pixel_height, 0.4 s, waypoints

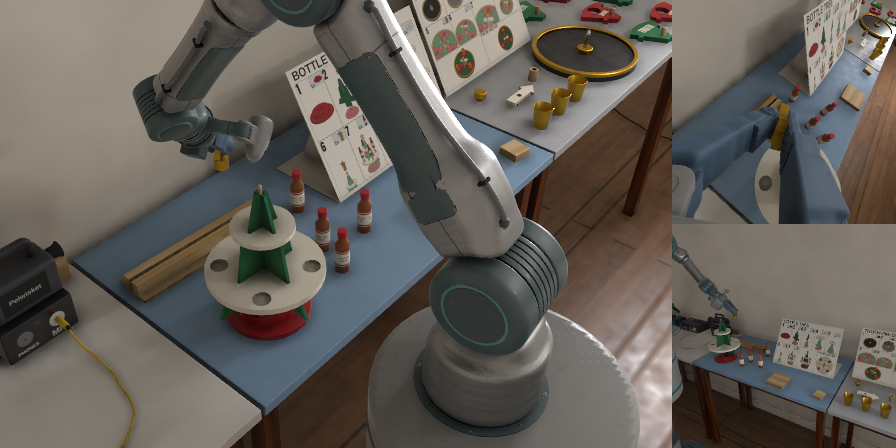R -189 768 1118, 19 71 68, 96 2 -28, 9. Base. Camera 1074, 0 65 76, 100 0 0

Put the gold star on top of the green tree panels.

R253142361499547499491 B500500500
